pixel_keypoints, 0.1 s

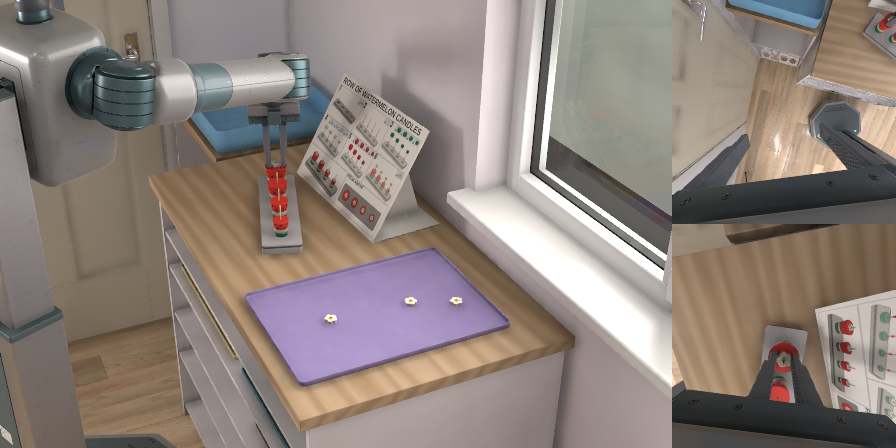R -156 -163 2565, 1 86 51, 99 -6 8, 26. L -736 -513 2505, 1 87 50, 73 33 -60, 128. Base. Camera 1238, -1 -86 -50

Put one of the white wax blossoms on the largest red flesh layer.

R437342500429406500451404500 L203134500227206500195188500 B500500500
